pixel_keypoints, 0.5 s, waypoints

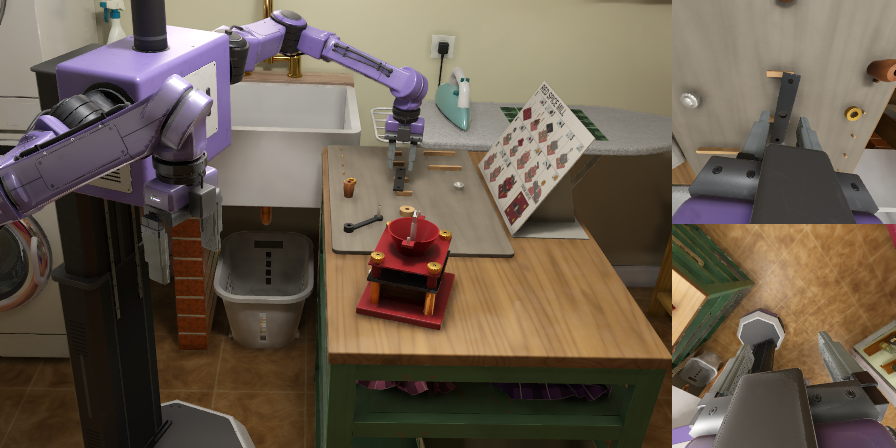R -206 44 1031, -4 88 48, -53 39 -76, 94. L 167 -154 1925, -5 88 47, -99 -10 8, 40. Base. Camera 851, 4 -88 -48

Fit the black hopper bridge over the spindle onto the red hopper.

R345431499377523499321575499 L566364509551427509574430509 B500500500
